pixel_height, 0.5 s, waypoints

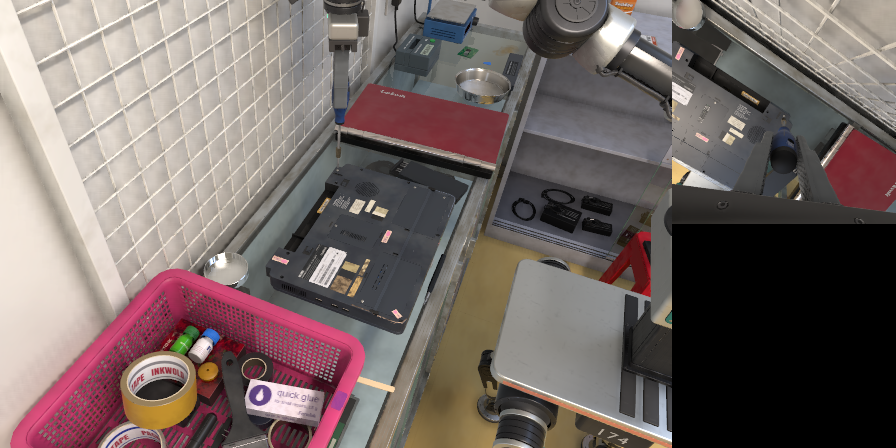R 24 509 879, 1 100 0, -3 0 100, 31. Camera 724, 2 69 72, 100 -3 0

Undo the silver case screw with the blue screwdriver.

R339096213499505500470
